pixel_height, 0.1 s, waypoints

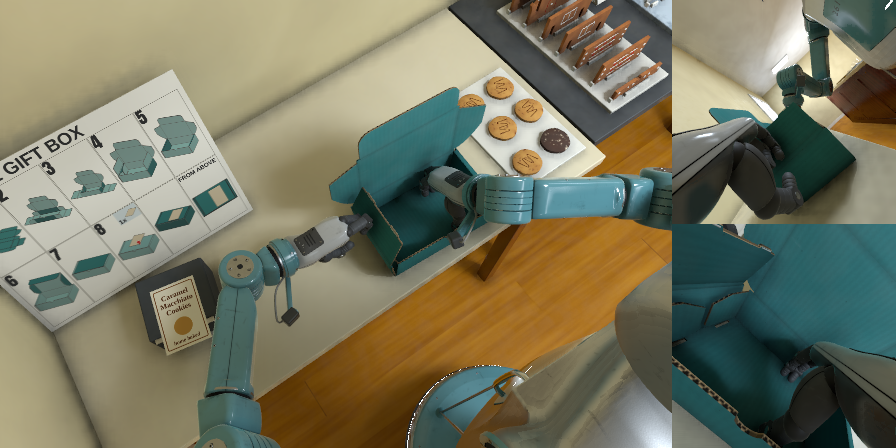R 139 884 428, -1 100 1, -50 -1 86, 70, tips 13 3 124, 21 88 125, 4 88 125. L -13 840 353, 55 75 35, -64 66 -40, 12, tips 17 -28 106, 17 -66 107, 6 -44 74. Base. Camera 900, -6 91 41, 100 6 0

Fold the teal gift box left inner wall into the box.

R440211000500499499497t503503501i500498501m501501501 L367231058499497501500t500500500i500500500m500500500 B500500500
